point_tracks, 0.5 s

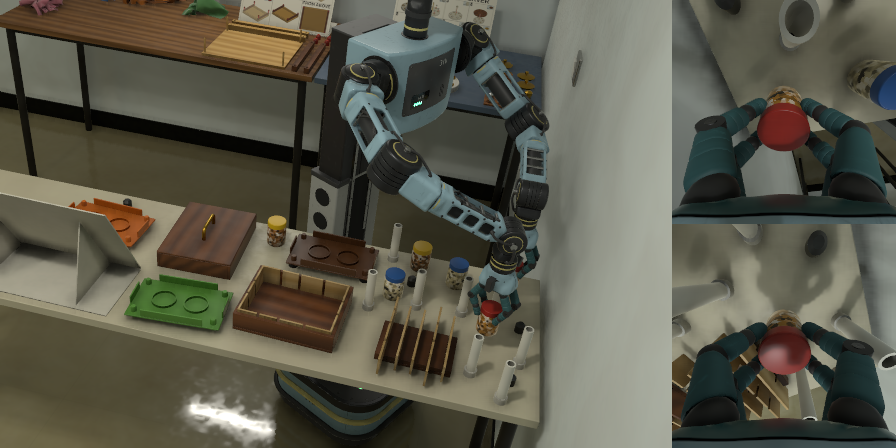R 366 207 1793, -8 82 56, 75 42 -51, 34, tips 19 -25 130, 19 26 131, -19 25 131, -19 -24 130. L 455 111 1956, -9 82 56, -90 -31 31, 33, tips 19 24 130, 19 -25 131, -19 -25 131, -19 24 130. Base. Camera 1247, 9 -82 -56
0: (500.1, 270.8, 1.725)
1: (480.0, 305.3, 1.806)
2: (499.6, 316.3, 1.779)
3: (0.019, -0.025, 0.130)
4: (0.019, 0.026, 0.131)
5: (-0.019, 0.025, 0.131)
6: (-0.019, -0.024, 0.130)
10: (521.9, 227.7, 1.889)
11: (501.5, 262.5, 1.965)
12: (521.4, 269.2, 1.948)
13: (0.019, 0.024, 0.130)
14: (0.019, -0.025, 0.131)
15: (-0.019, -0.025, 0.131)
16: (-0.019, 0.024, 0.130)
base: (0.000, 0.000, 0.000)

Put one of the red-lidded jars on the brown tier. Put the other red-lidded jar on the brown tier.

0: (509.5, 236.2, 1.670)
1: (491.5, 274.5, 1.749)
2: (505.3, 282.7, 1.728)
3: (0.019, -0.002, 0.121)
4: (0.019, -0.010, 0.114)
5: (-0.019, -0.010, 0.114)
6: (-0.019, 0.010, 0.114)
10: (503.8, 190.3, 1.854)
11: (486.3, 228.4, 1.926)
12: (500.9, 232.2, 1.918)
13: (0.018, 0.002, 0.122)
14: (0.019, 0.010, 0.114)
15: (-0.019, 0.010, 0.115)
16: (-0.019, -0.010, 0.114)
